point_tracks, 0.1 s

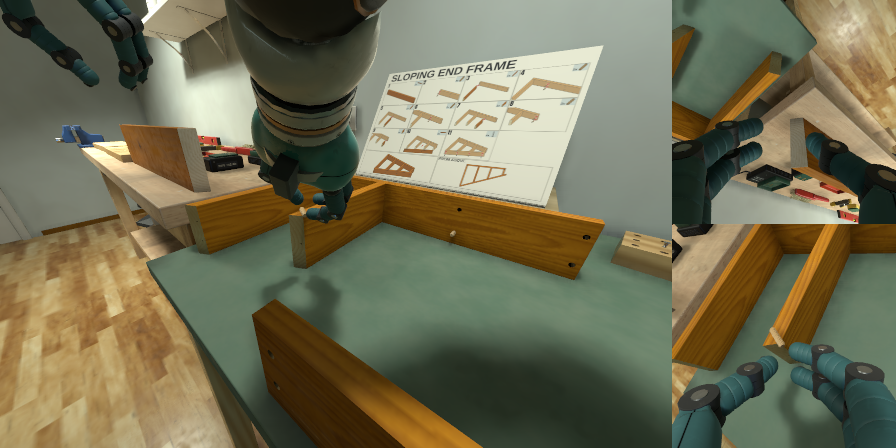R -38 -30 289, -12 30 95, 92 39 -1, 9, tips 0 -14 145, 12 12 147, -12 13 147. L -274 -183 269, -1 62 79, -100 0 -1, 36, tips 0 27 145, 12 -25 146, -12 -26 147. Base. Head 0 25. Camera 235, 0 -91 -42
0: (305.0, 137.8, 0.176)
1: (295.1, 195.1, 0.289)
2: (316.0, 203.8, 0.289)
3: (0.000, -0.014, 0.145)
4: (0.012, 0.012, 0.147)
5: (-0.012, 0.013, 0.147)
10: (-16.2, -108.0, 0.174)
11: (82.8, 69.9, 0.268)
12: (129.9, 70.3, 0.269)
13: (0.000, 0.027, 0.145)
14: (0.012, -0.025, 0.146)
15: (-0.012, -0.026, 0.147)
base: (0.000, 0.000, 0.000)
head: (0.000, 0.435)

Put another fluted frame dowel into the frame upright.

0: (305.3, 161.5, 0.179)
1: (295.6, 209.3, 0.292)
2: (316.3, 217.9, 0.292)
3: (0.000, -0.013, 0.146)
10: (-15.0, -106.3, 0.175)
11: (83.3, 70.6, 0.269)
12: (130.3, 70.9, 0.270)
13: (0.000, 0.028, 0.145)
